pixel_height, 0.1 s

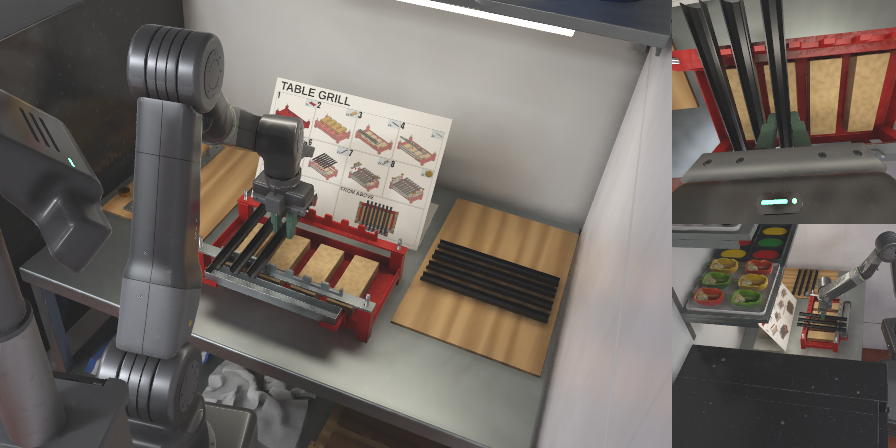R -53 860 1047, 3 100 5, 91 0 -41, 19. Base. Camera 982, 4 62 78, 100 -6 0

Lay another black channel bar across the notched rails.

R283231116500500501481 B500500500
